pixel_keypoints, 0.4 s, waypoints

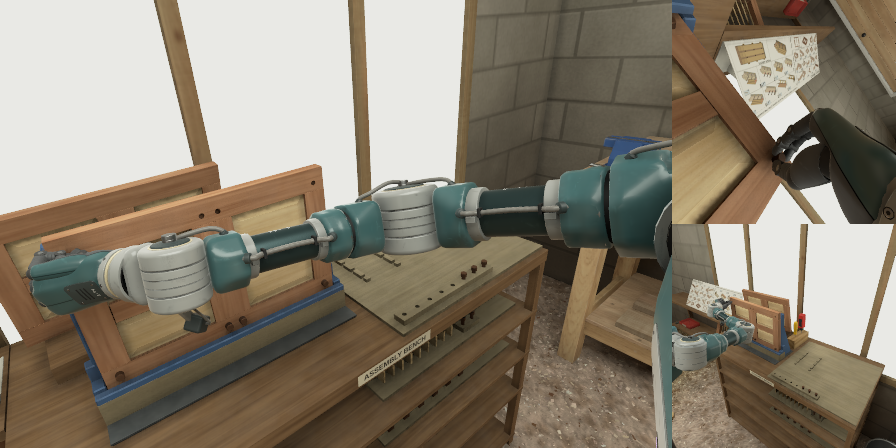R -370 51 542, -61 -39 69, -75 57 -34, 3, tips 15 37 124, 24 56 126, 6 56 125, -10 43 56, -22 41 51. Base. Camera 567, -8 -90 -43

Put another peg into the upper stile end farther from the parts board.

R249620509246543509226561506t500498500i500503500m500502500r500500500l501500500 B500500500
